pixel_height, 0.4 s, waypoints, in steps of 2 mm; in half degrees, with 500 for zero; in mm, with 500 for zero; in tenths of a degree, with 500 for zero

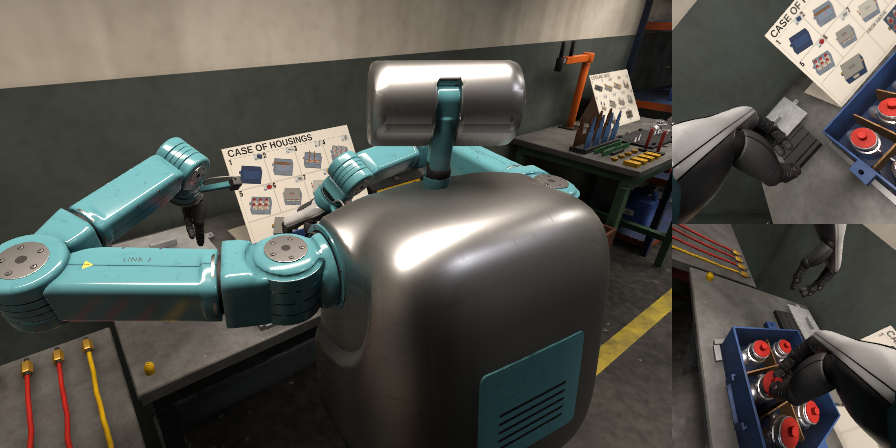R -76 485 773, 0 100 0, -95 0 32, 5, tips 16 35 124, 21 56 126, 5 53 125. L -293 431 766, 0 100 0, 45 0 -90, 22, tips 15 -28 124, 21 -65 126, 4 -66 126. Base. Camera 1463, 0 47 88, 100 0 0

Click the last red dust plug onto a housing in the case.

R301254489500500500495t502515495i500488496m500496498 L198234516500500500499t500500500i500499500m500500500 B511556439
